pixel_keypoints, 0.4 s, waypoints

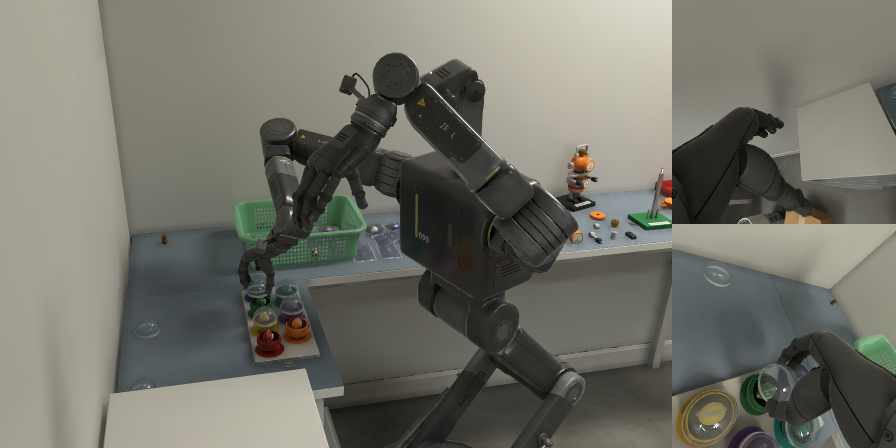R -194 154 1718, -1 91 42, -83 -24 50, 47, tips 15 15 124, 24 77 125, 6 77 125, -10 43 56, -22 41 51. L -8 -22 1081, 0 91 42, 84 -23 49, 96, tips 15 12 123, 21 -106 124, 4 -106 125, -13 -107 122, -28 -104 102. Base. Camera 952, 0 -91 -42

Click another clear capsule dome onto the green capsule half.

R422529501432597503415589499t503535490i498483497m500482495r500499500l500500500 L494368500525466500462490500 B500500500
